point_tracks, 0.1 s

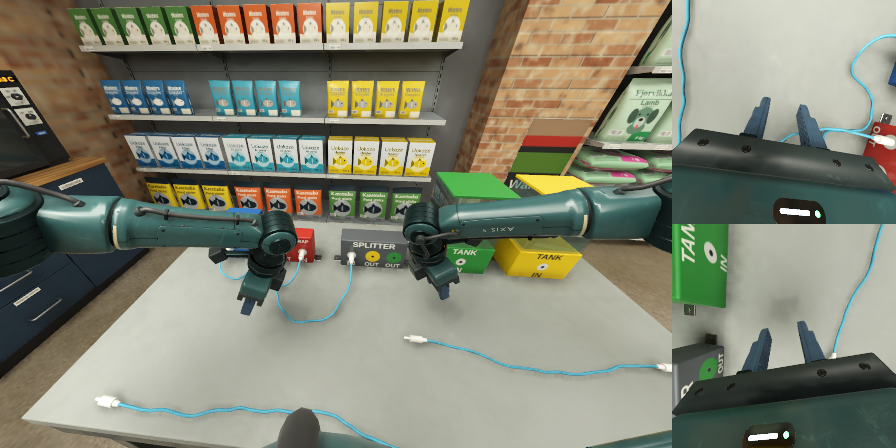R 239 146 526, 40 70 59, 23 54 -81, 38. L -189 169 496, -42 74 53, 4 -56 82, 38. Base. Camera 497, 0 -83 -56
0: (428.4, 253.4, 0.456)
1: (429.6, 276.2, 0.550)
2: (444.2, 295.1, 0.503)
10: (263.5, 264.5, 0.433)
11: (254.2, 288.7, 0.520)
12: (244.9, 310.9, 0.472)
base: (0.000, 0.000, 0.000)

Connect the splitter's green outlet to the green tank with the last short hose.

0: (428.2, 254.5, 0.463)
1: (431.1, 277.9, 0.554)
2: (443.9, 297.1, 0.507)
10: (264.0, 264.9, 0.438)
11: (252.8, 290.8, 0.520)
12: (246.1, 313.0, 0.473)
